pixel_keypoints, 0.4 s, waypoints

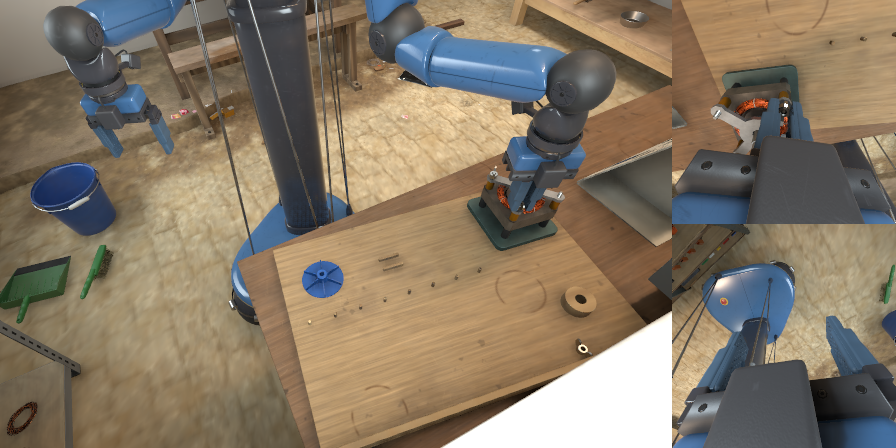R -385 -153 757, 6 62 79, -100 6 3, 94. L 317 -40 653, 6 62 79, -100 3 5, 13. Base. Camera 635, -6 -61 -79

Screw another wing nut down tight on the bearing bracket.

R275305500 L708385501675458510690471492 B500500500
